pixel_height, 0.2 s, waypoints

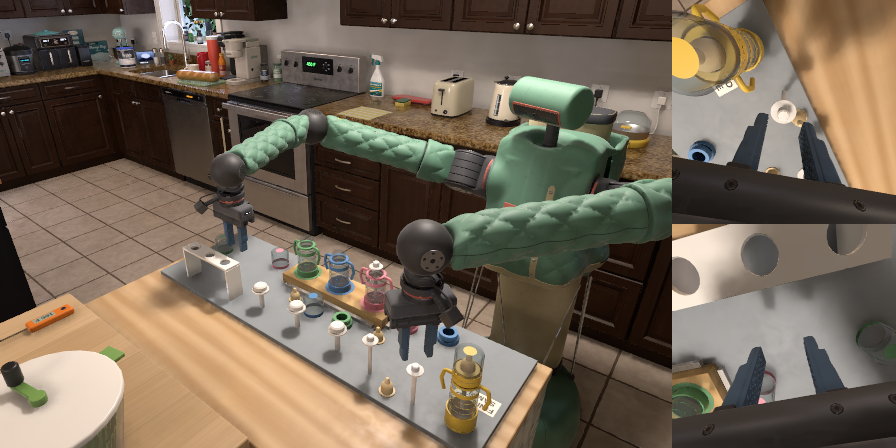R -274 620 1123, 0 100 0, -77 0 64, 42. L 133 577 651, 0 100 1, -98 0 -18, 34. Base. Camera 721, -1 45 89, 100 1 0

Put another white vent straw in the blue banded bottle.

L415356128500500500500 B500500500
